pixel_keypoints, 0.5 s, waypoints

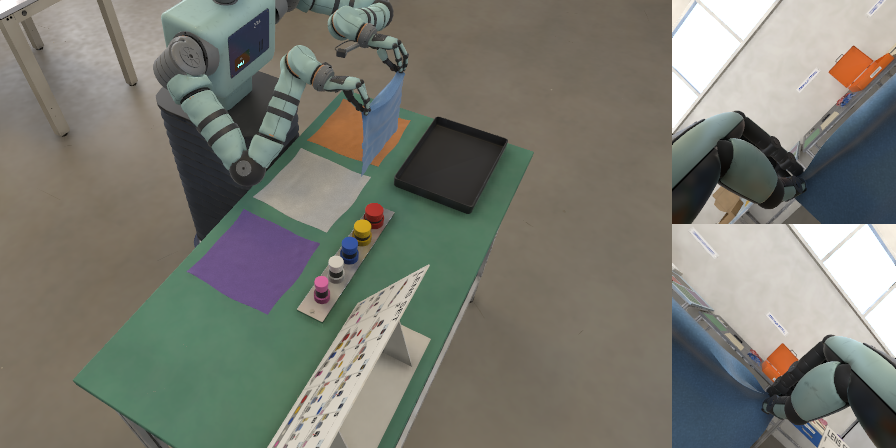R 76 -284 1306, 56 74 37, 66 -13 -74, 0, tips 13 28 105, 16 39 104, 4 38 105. L 178 -418 1422, 55 74 37, -67 13 73, 0, tips 12 -25 104, 18 -35 103, 3 -36 104. Base. Camera 1103, 0 -65 -76

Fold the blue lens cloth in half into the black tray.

R503266500527329500532326500t501511496i500494497m500497498 L541209500562269500567266500t501495498i499503499m500500499 B502579500
